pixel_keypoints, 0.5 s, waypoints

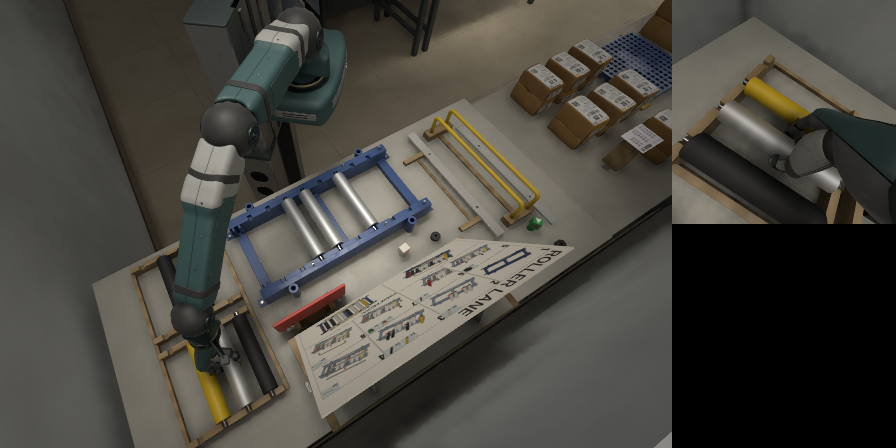R -248 329 813, 51 35 79, -76 62 22, 8, tips 21 42 123, 22 88 126, 5 41 63. Base. Camera 902, -3 -44 -90

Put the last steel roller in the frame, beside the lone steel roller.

R356694484401693487395700485t504528486i501480499m502498501 B500500500
